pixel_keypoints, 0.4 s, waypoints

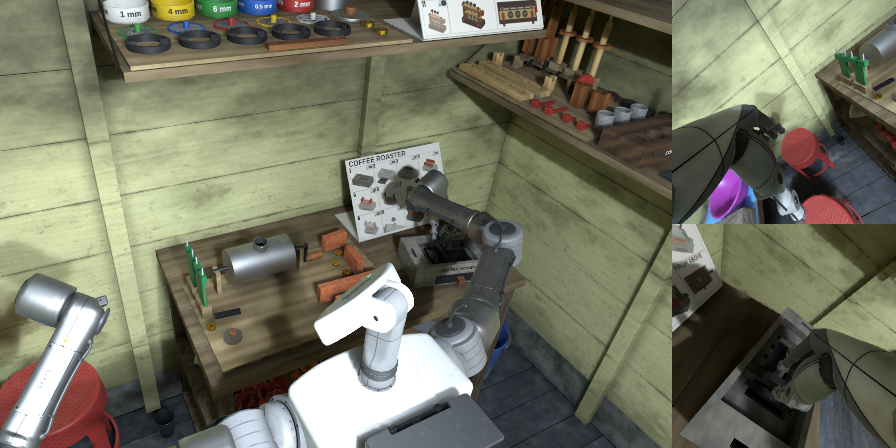R 344 42 1838, -25 82 51, 92 5 38, 8, tips 17 39 134, 26 63 136, 7 63 135, -12 46 60. L -550 235 1131, -7 82 58, 48 53 -70, 104, tips 9 10 133, 25 -112 135, 7 -113 135, -11 -113 131. Base. Camera 1202, 7 -81 -58

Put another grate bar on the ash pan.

R627489511612532514617531511t500510497i499494498m499495498r500500500 L224603500 B500500500
